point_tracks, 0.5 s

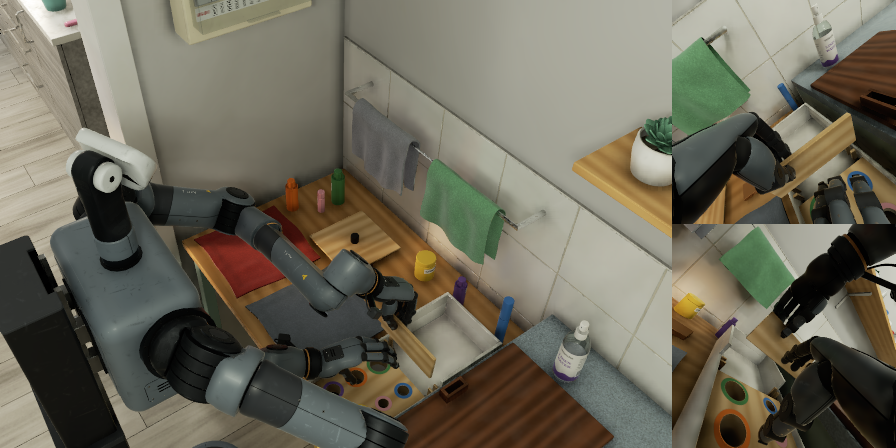R 74 305 1473, 61 51 61, 75 -60 -26, 90, tips 17 -7 123, 28 99 125, 6 99 125, -17 100 121. L 135 209 1473, 6 76 65, -87 36 -34, 3, tips 17 -35 123, 24 -55 125, 6 -53 124, -13 -52 121. Base. Camera 1354, 0 -72 -70
0: (335.3, 342.6, 1.400)
1: (350.1, 378.9, 1.487)
2: (389.3, 350.8, 1.458)
3: (0.017, -0.007, 0.123)
4: (0.028, 0.099, 0.125)
5: (0.006, 0.099, 0.125)
6: (-0.017, 0.100, 0.121)
10: (397.8, 281.1, 1.395)
11: (393.5, 322.7, 1.469)
12: (402.4, 318.4, 1.477)
13: (0.017, -0.035, 0.123)
14: (0.024, -0.055, 0.125)
15: (0.006, -0.053, 0.124)
16: (-0.013, -0.052, 0.121)
base: (0.000, 0.000, 0.000)

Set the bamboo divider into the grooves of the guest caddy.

0: (335.1, 342.6, 1.400)
1: (349.9, 379.0, 1.487)
2: (389.2, 350.8, 1.459)
3: (0.016, -0.007, 0.124)
4: (0.029, 0.099, 0.125)
5: (0.006, 0.100, 0.125)
10: (400.0, 294.3, 1.433)
11: (396.1, 333.9, 1.508)
12: (403.8, 330.1, 1.514)
13: (0.019, -0.053, 0.117)
14: (0.023, -0.045, 0.121)
15: (0.006, -0.050, 0.122)
16: (-0.013, -0.050, 0.120)
